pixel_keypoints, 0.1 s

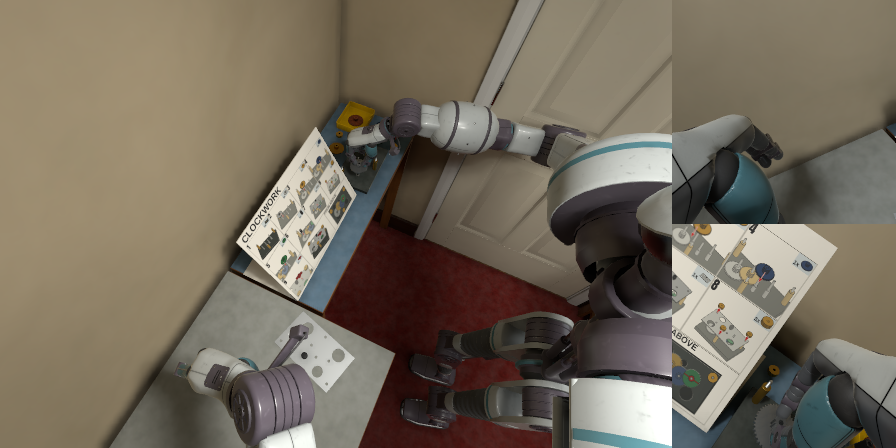R 77 -210 1263, -3 49 87, -93 -32 15, 2, tips 22 41 153, 25 71 155, 9 55 79. L -189 283 693, -2 48 88, 96 25 -12, 119, tips 21 14 152, 30 -130 154, 6 -130 154. Base. Camera 1897, 2 -48 -88

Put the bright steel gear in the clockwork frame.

R524374514523412514520410513t501511497i501492497m500499501 L380713501t500500500i500500500m500500500 B500500500
